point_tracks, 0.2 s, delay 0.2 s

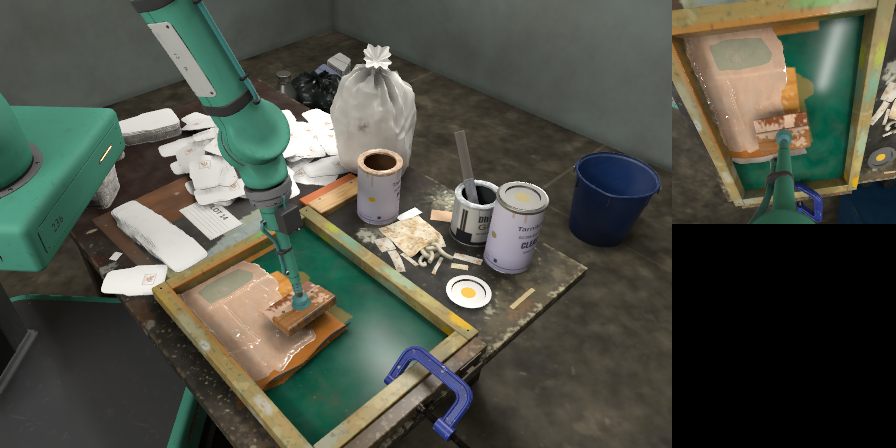R -55 138 937, 20 85 48, 73 -46 51, 0. Camera 742, -1 -77 -64
0: (284.6, 245.8, 0.879)
1: (297.4, 309.1, 0.932)
2: (306.5, 302.7, 0.942)

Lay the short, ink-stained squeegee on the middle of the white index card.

0: (263.6, 202.6, 0.869)
1: (278.7, 268.0, 0.925)
2: (288.1, 261.8, 0.934)
